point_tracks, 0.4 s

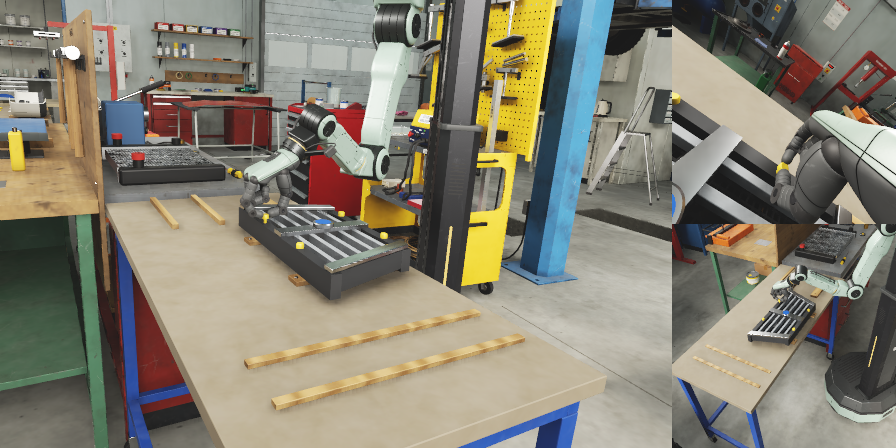R -167 -12 1210, -12 97 21, -87 0 -50, 3, tips 22 40 128, 24 68 130, 8 54 76, -13 52 67. Base. Camera 398, 5 -96 -28
0: (267.2, 166.0, 1.184)
1: (267.0, 217.7, 1.216)
2: (257.8, 217.7, 1.205)
3: (0.022, 0.040, 0.128)
4: (0.024, 0.068, 0.130)
5: (0.008, 0.054, 0.076)
6: (-0.013, 0.052, 0.067)
base: (0.000, 0.000, 0.000)

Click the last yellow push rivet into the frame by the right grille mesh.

0: (267.2, 169.5, 1.186)
1: (266.4, 221.1, 1.217)
2: (258.3, 221.1, 1.207)
3: (0.023, 0.050, 0.124)
4: (0.026, 0.059, 0.125)
5: (0.008, 0.054, 0.075)
6: (-0.013, 0.051, 0.067)
